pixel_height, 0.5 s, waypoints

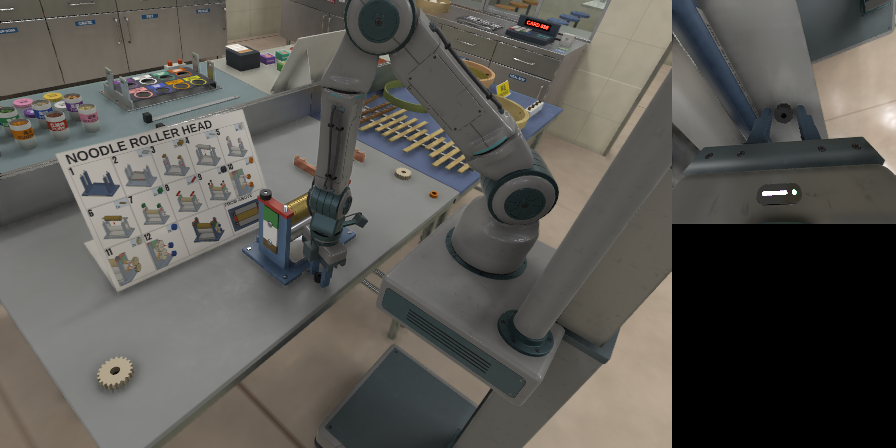R 47 702 668, 0 100 0, 56 0 -83, 36. Base. Camera 717, 8 63 77, 99 -12 0

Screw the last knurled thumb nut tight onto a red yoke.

R319274014500500500464 B500500500
